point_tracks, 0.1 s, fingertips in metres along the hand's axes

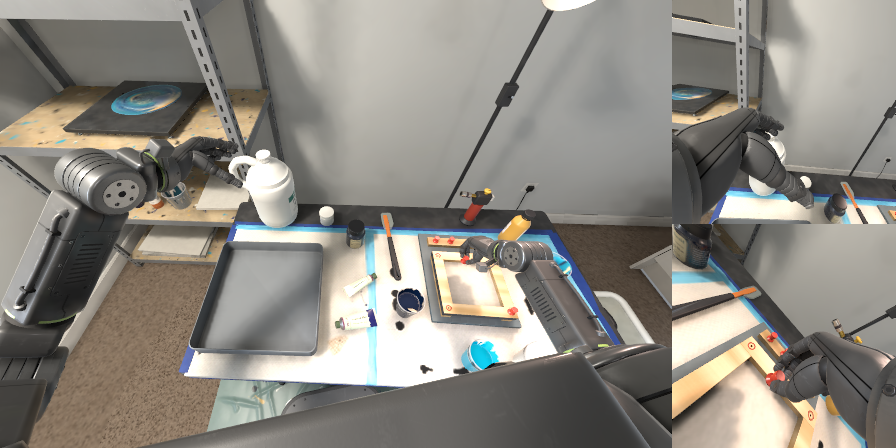R 389 102 743, 0 60 80, -13 -79 60, 8, tips 13 29 105, 21 51 105, 5 48 106, -8 34 48, -18 34 43. L -196 -116 486, 72 15 68, 29 82 -49, 81, tips 13 10 103, 18 -89 104, 3 -89 105, -11 -90 102, -24 -88 86. Base. Head -10 53. Camera 754, 0 -61 -79
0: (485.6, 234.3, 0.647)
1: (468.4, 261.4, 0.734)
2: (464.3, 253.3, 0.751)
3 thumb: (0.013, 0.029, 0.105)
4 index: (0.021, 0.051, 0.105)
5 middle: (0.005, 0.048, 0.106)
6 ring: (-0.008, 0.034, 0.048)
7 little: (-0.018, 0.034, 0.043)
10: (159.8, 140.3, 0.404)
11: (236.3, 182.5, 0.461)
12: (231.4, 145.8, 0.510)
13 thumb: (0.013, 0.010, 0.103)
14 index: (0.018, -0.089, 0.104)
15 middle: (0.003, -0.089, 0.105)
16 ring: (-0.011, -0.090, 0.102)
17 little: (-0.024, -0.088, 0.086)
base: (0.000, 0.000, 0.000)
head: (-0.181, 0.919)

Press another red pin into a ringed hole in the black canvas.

0: (480.9, 254.4, 0.613)
1: (463.3, 279.2, 0.702)
2: (458.9, 273.0, 0.714)
3 thumb: (0.013, 0.042, 0.101)
4 index: (0.019, 0.045, 0.103)
5 middle: (0.005, 0.042, 0.103)
7 little: (-0.017, 0.033, 0.044)
10: (160.0, 140.3, 0.404)
11: (236.5, 182.5, 0.461)
12: (231.5, 145.8, 0.510)
